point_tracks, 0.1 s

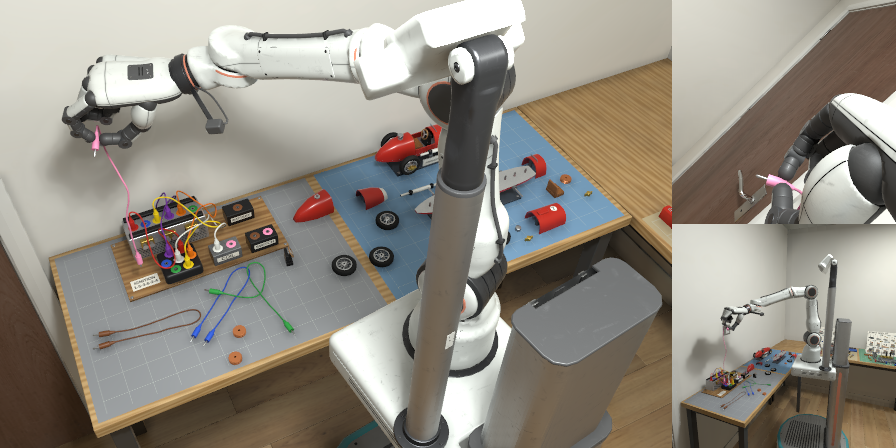R -413 -142 1229, -57 53 62, -80 -21 -56, 0, tips 24 52 155, 26 78 157, 9 62 93, -14 59 83, -31 58 75. Base. Camera 1269, -1 -69 -73
0: (119.9, 94.0, 1.155)
1: (98.4, 141.1, 1.235)
2: (86.7, 137.8, 1.223)
3: (0.024, 0.052, 0.155)
4: (0.026, 0.078, 0.157)
5: (0.009, 0.062, 0.093)
6: (-0.014, 0.059, 0.083)
7: (-0.031, 0.058, 0.075)
base: (0.000, 0.000, 0.000)

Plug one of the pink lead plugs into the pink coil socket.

0: (119.9, 94.0, 1.154)
1: (98.4, 141.1, 1.235)
2: (86.7, 137.8, 1.223)
3: (0.025, 0.056, 0.153)
4: (0.026, 0.074, 0.155)
5: (0.009, 0.062, 0.094)
7: (-0.030, 0.058, 0.076)
